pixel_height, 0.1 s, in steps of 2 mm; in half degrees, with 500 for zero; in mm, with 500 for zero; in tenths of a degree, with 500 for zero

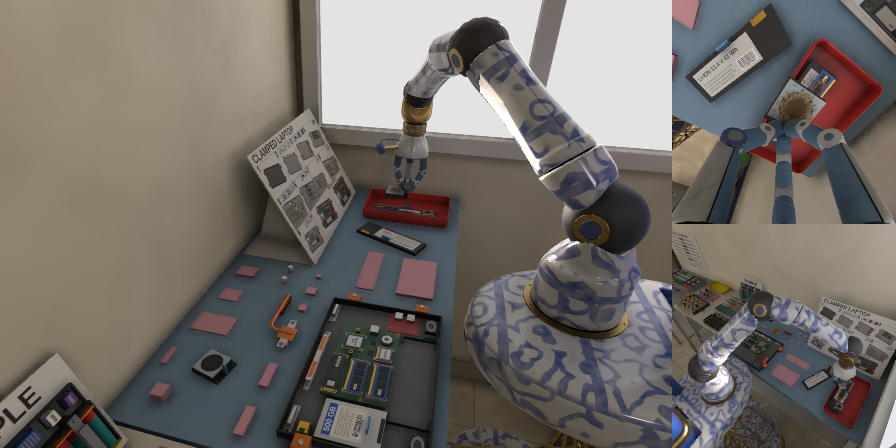R 194 491 1064, -3 100 0, 22 0 98, 3, tips 0 -10 146, 8 4 146, -8 4 146. Base. Camera 1401, 0 50 87, 100 0 0

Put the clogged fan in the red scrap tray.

R408182449502499501497t500505498i495495496m505496497 B500500500
